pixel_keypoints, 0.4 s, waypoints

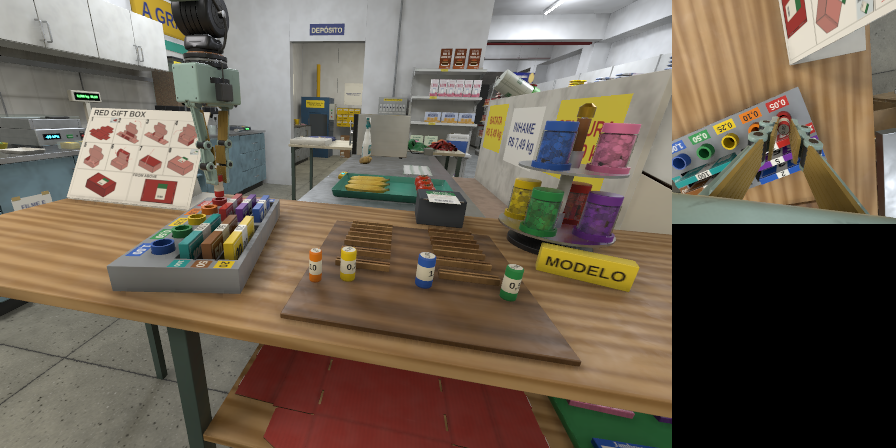R -297 -125 754, -3 94 34, 50 -28 82, 21. Camera 275, 4 -94 -34

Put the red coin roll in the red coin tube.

R376357504378432516385430493
